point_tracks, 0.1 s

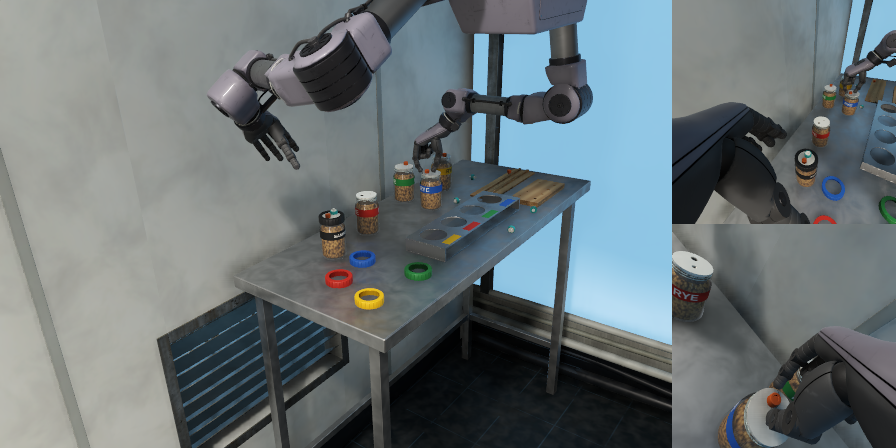R 272 -169 1764, 5 92 40, -93 -10 35, 12, tips 14 28 125, 22 65 125, 5 44 68, -12 41 60, -28 39 54. L -94 -147 1288, 55 74 39, 15 38 -91, 96, tips 15 12 123, 26 -105 124, 5 -106 125, -16 -106 122, -40 -102 103. Base. Camera 687, -7 -92 -39
0: (426.5, 127.1, 1.716)
1: (431.2, 166.8, 1.759)
2: (420.8, 166.1, 1.770)
3: (0.014, 0.028, 0.125)
4: (0.022, 0.065, 0.125)
5: (0.005, 0.044, 0.068)
6: (-0.012, 0.041, 0.060)
7: (-0.028, 0.039, 0.054)
10: (259.0, 111.1, 1.240)
11: (294.2, 163.2, 1.235)
12: (290.0, 148.7, 1.341)
13: (0.015, 0.012, 0.123)
14: (0.026, -0.105, 0.124)
15: (0.005, -0.106, 0.125)
16: (-0.016, -0.106, 0.122)
17: (-0.040, -0.102, 0.103)
base: (0.000, 0.000, 0.000)

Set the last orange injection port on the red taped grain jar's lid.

0: (426.5, 126.6, 1.716)
1: (431.3, 166.4, 1.758)
2: (420.7, 165.6, 1.769)
3: (0.015, 0.028, 0.125)
4: (0.022, 0.065, 0.126)
5: (0.005, 0.043, 0.073)
6: (-0.012, 0.040, 0.065)
7: (-0.028, 0.038, 0.058)
10: (259.0, 111.0, 1.241)
11: (294.2, 163.2, 1.235)
12: (290.0, 148.6, 1.341)
